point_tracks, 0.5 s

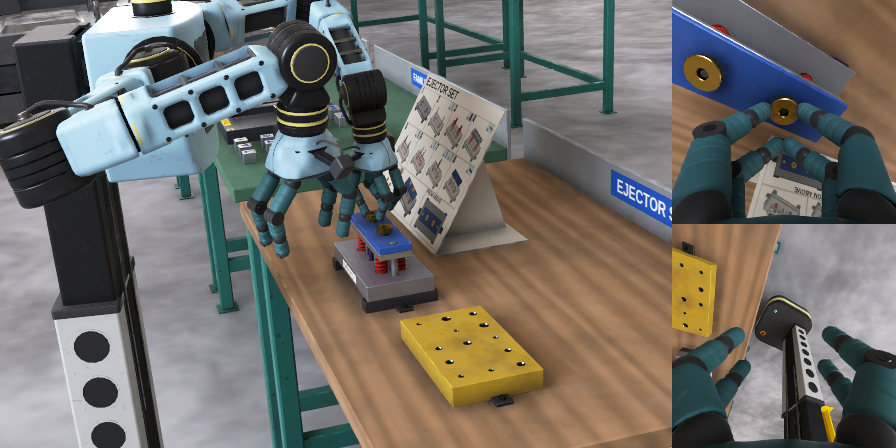R -39 9 1180, 0 90 45, -81 26 -52, 70, tips 19 -44 131, 19 43 131, -19 43 131, -19 -43 131. L 80 -29 1759, 14 91 39, -66 -21 72, 21, tips 19 18 130, 19 -19 131, -19 -7 127, -19 6 127. Base. Camera 1521, -8 -94 -34
0: (301.8, 138.2, 1.127)
1: (333.4, 220.6, 1.204)
2: (272.0, 240.3, 1.156)
3: (0.019, -0.044, 0.131)
4: (0.019, 0.043, 0.131)
5: (-0.019, 0.043, 0.131)
6: (-0.019, -0.043, 0.131)
10: (370.5, 144.7, 1.712)
11: (371.1, 204.8, 1.774)
12: (386.7, 209.2, 1.744)
13: (0.019, 0.018, 0.130)
14: (0.019, -0.019, 0.131)
15: (-0.019, -0.007, 0.127)
16: (-0.019, 0.006, 0.127)
base: (0.000, 0.000, 0.000)

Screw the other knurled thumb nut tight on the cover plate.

0: (301.8, 137.8, 1.127)
1: (333.7, 220.3, 1.204)
2: (272.0, 240.1, 1.156)
10: (371.8, 144.6, 1.711)
11: (374.4, 203.5, 1.778)
12: (387.7, 211.0, 1.734)
13: (0.019, 0.024, 0.130)
14: (0.019, -0.023, 0.131)
15: (-0.019, -0.012, 0.127)
16: (-0.019, 0.011, 0.127)
